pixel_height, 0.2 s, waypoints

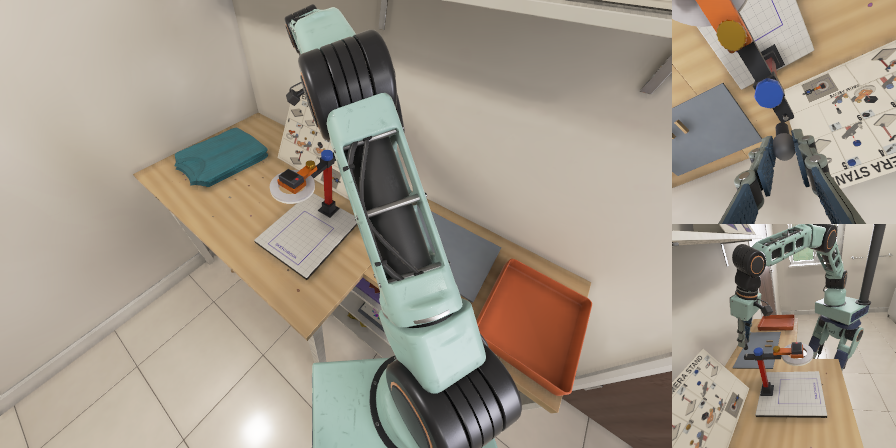R 6 432 699, 24 95 20, -65 1 76, 24. Base. Camera 752, 0 78 63, 100 0 0

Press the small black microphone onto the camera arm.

R336134311501499500477 B500500500
